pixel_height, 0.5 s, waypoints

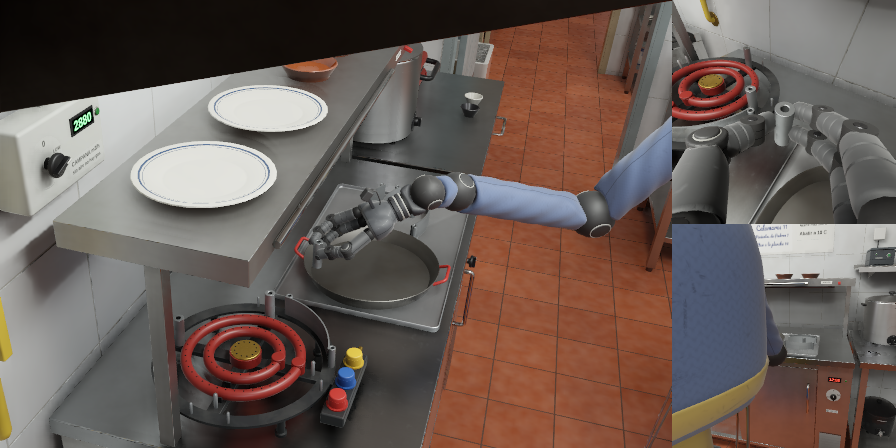R 18 897 1397, -86 46 -21, -25 -1 97, 15, tips 0 -20 176, 15 18 178, -15 17 178. Base. Camera 1070, 3 51 86, 100 -5 0

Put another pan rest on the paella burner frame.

R275296168496479504486t500510497i500493497m500494498 B500500500
